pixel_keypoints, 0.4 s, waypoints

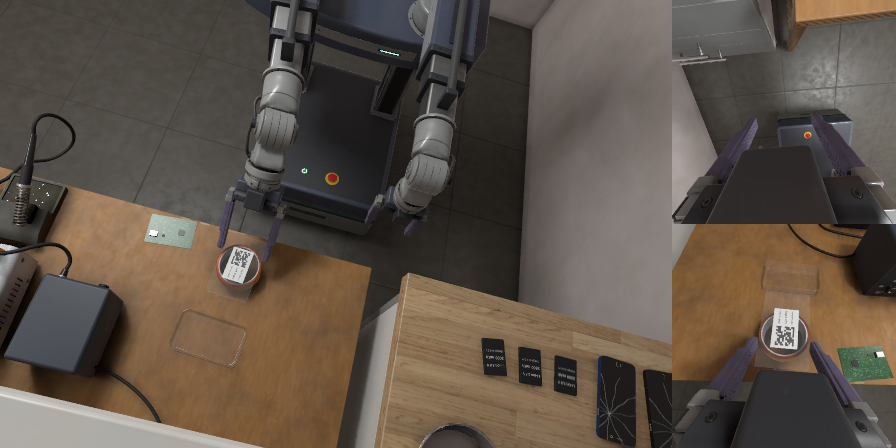R -174 46 873, -30 87 40, -95 -31 -6, 77. L 116 3 1016, -18 37 91, -96 -27 -8, 80. Camera 892, 18 -37 -91

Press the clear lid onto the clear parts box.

R437500474420593465388549483 L568467500
